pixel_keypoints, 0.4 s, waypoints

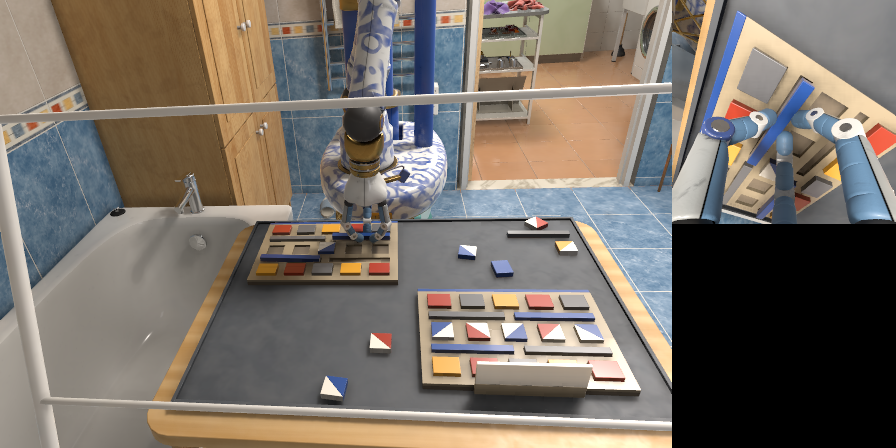R 66 20 1021, 6 83 55, -10 55 -83, 17, tips 0 -17 146, 13 9 146, -14 9 146. Base. Camera 593, -8 -85 -52

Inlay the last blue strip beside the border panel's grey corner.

R528441502530510496529518508t500503499i499498499m501498499 B500500500
